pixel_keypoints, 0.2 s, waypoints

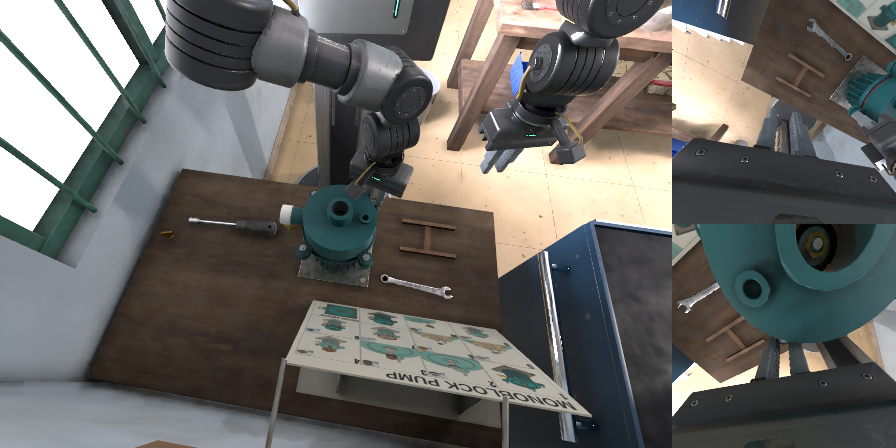R 84 -56 698, -1 45 89, -90 -40 19, 13. L 291 -109 592, -2 45 89, -99 10 -7, 18. Base. Camera 758, 1 -45 -89

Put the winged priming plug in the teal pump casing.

R545410500545465500528455501 L692339500 B500500500
